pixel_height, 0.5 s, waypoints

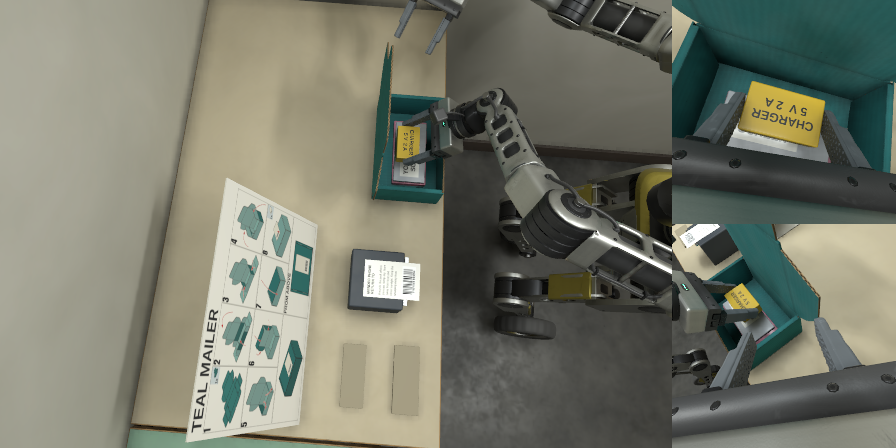R 175 826 634, -42 62 -66, -84 0 54, 64. L 174 938 453, -68 73 1, 2 1 100, 81. Base. Camera 1011, 1 96 27, 100 -1 0

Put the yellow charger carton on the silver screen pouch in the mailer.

R398036181500478501500 L406144051500500500515 B501500500
